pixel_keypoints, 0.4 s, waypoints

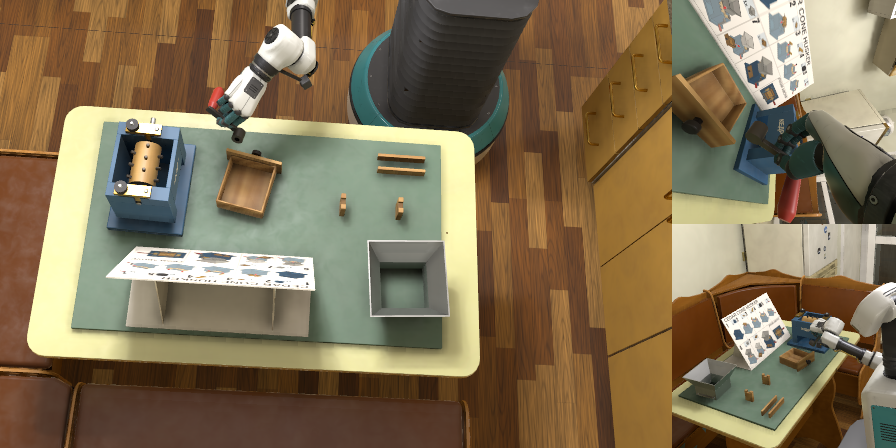R -260 -246 1834, -69 35 64, -15 79 -60, 1, tips 15 38 124, 23 55 125, 6 54 126, -10 43 56, -22 42 51. Base. Camera 1817, 8 -34 -94

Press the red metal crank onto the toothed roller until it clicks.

R420313509390344508389351510t506545470i494475486m498475484r500500500l500500500 B500500500
